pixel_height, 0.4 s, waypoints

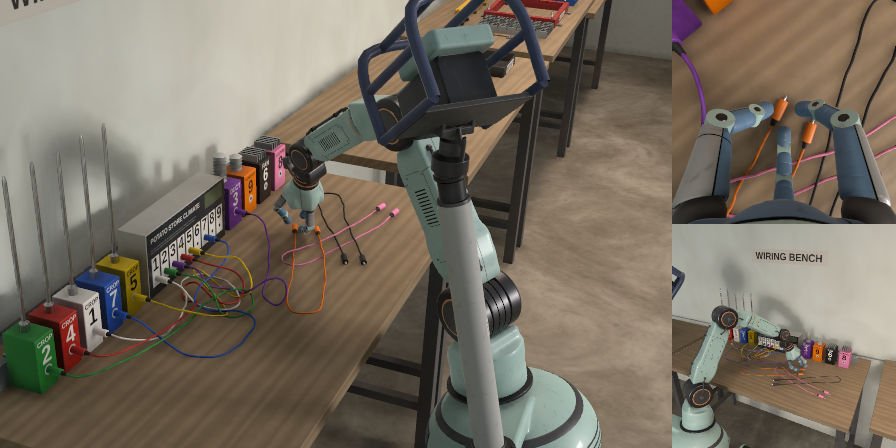R -60 972 1968, -12 88 45, 99 12 3, 29, tips 0 -23 146, 20 11 146, -20 11 146. Base. Camera 1005, 1 45 90, 100 -3 0

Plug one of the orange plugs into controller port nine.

R297226017500500500492t500504500i496498500m503498500 B500500500
